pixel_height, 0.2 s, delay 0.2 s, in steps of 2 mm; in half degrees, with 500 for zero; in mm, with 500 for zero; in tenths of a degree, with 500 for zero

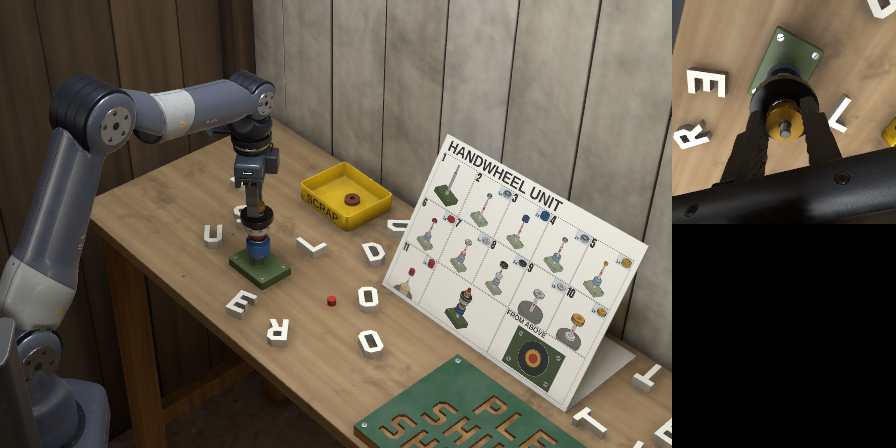R -142 1179 1573, 0 100 1, 8 -1 100, 29. Base. Camera 2153, 0 61 79, 100 0 0

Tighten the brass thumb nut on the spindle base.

R254203487499603500471 B500500500
